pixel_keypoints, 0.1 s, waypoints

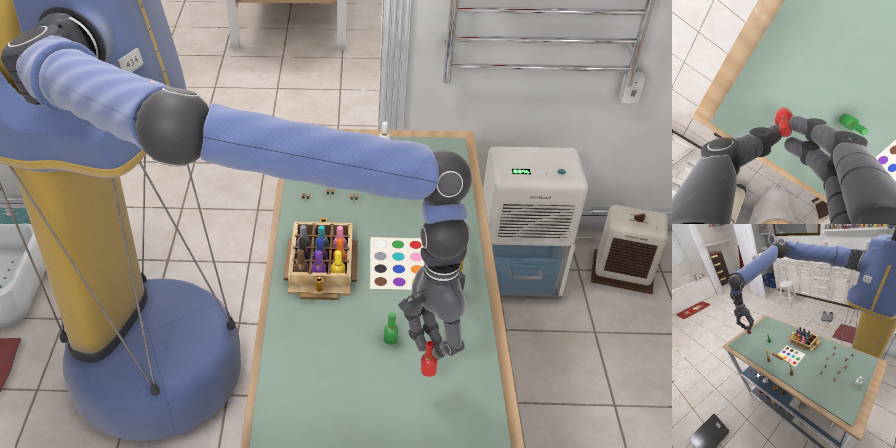R 180 219 1504, 1 76 65, -52 -55 65, 5, tips 0 -14 176, 15 16 178, -15 12 177. Base. Camera 1309, 0 -75 -66

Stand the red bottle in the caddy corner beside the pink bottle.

R580558537580632537574622534t500506497i500492497m500498499 B500500500
